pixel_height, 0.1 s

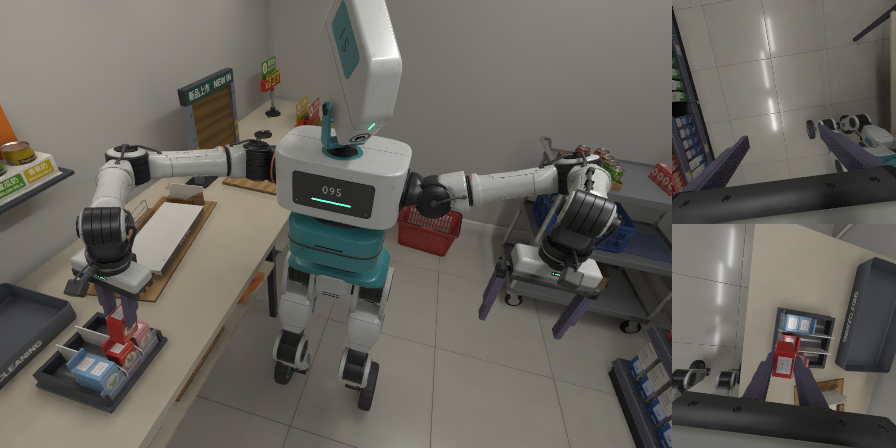R -407 633 476, -20 98 5, -95 -21 25, 35. L 399 543 437, 0 100 0, -96 0 27, 128. Base. Camera 851, 4 60 80, 100 -7 0

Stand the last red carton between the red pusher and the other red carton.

R120317213500500500498 L519320308 B500500500
